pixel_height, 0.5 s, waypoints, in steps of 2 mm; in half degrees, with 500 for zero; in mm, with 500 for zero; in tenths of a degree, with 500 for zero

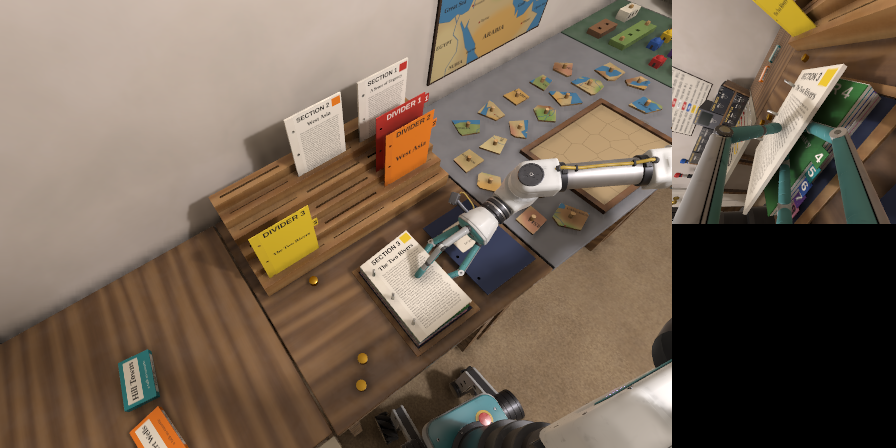R 123 785 357, -78 35 -52, 29 94 20, 9, tips 0 -11 198, 9 6 199, -8 6 199. Base. Camera 1607, -7 84 54, 100 9 0

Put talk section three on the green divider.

R431267410509500487514t500495501i509503500m492502500 B500500500
